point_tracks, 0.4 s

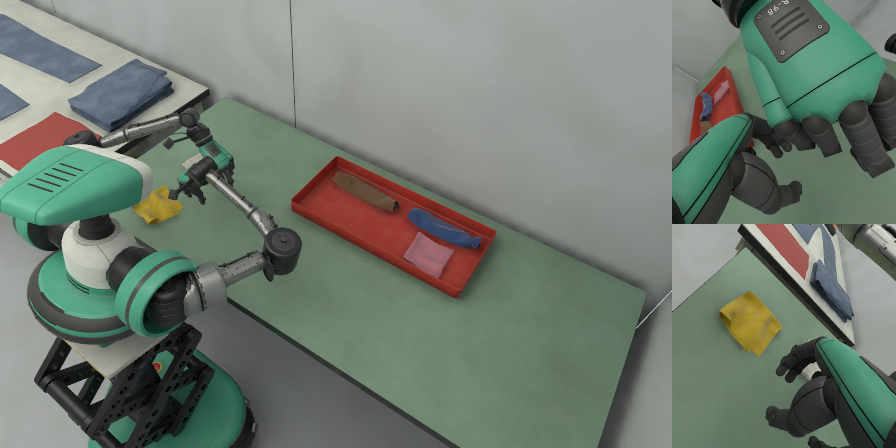R -434 -85 1584, 8 55 83, -74 -52 42, 38, tips 15 20 125, 24 73 125, 6 73 126, -10 40 66, -21 39 60. L -372 -134 1629, 0 64 77, -74 -51 43, 38, tips 15 -21 124, 24 -74 125, 6 -74 125, -10 -40 66, -21 -39 60. Base. Camera 1274, 3 -65 -76
0: (183.0, 171.2, 1.484)
1: (201.5, 200.5, 1.571)
2: (189.7, 191.2, 1.596)
3: (0.015, 0.020, 0.125)
4: (0.024, 0.073, 0.125)
5: (0.006, 0.073, 0.126)
6: (-0.010, 0.040, 0.066)
7: (-0.021, 0.039, 0.060)
10: (211.8, 153.2, 1.537)
11: (213.2, 177.0, 1.642)
12: (224.8, 185.6, 1.617)
13: (0.015, -0.021, 0.124)
14: (0.024, -0.074, 0.125)
15: (0.006, -0.074, 0.125)
16: (-0.010, -0.040, 0.066)
17: (-0.021, -0.039, 0.060)
base: (0.000, 0.000, 0.000)

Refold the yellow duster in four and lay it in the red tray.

0: (183.3, 171.2, 1.484)
1: (201.7, 200.5, 1.572)
2: (190.0, 191.2, 1.596)
5: (0.006, 0.073, 0.125)
7: (-0.021, 0.039, 0.059)
10: (212.1, 153.3, 1.538)
11: (213.4, 177.0, 1.642)
12: (225.1, 185.6, 1.617)
16: (-0.010, -0.040, 0.067)
17: (-0.021, -0.040, 0.060)
base: (-0.029, 0.087, -0.011)
